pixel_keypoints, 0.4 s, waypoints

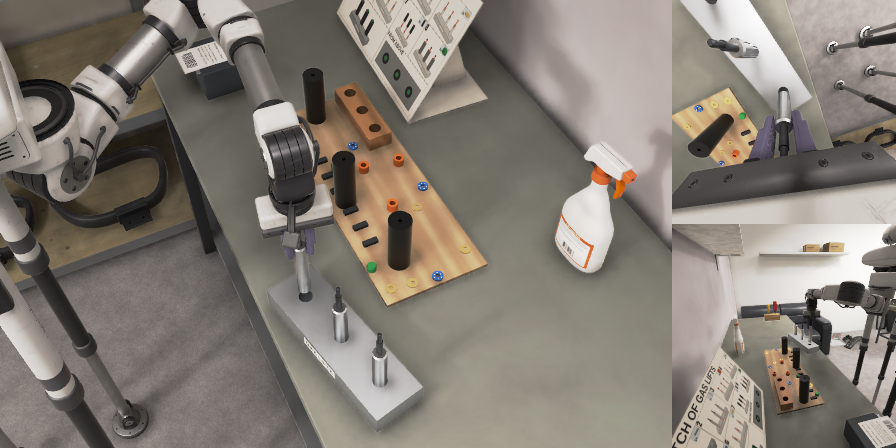R -59 40 1296, 4 62 78, -97 21 -12, 23. Base. Camera 1209, -4 -63 -78

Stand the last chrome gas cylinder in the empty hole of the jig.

R460488521471554518459558520 B500500500
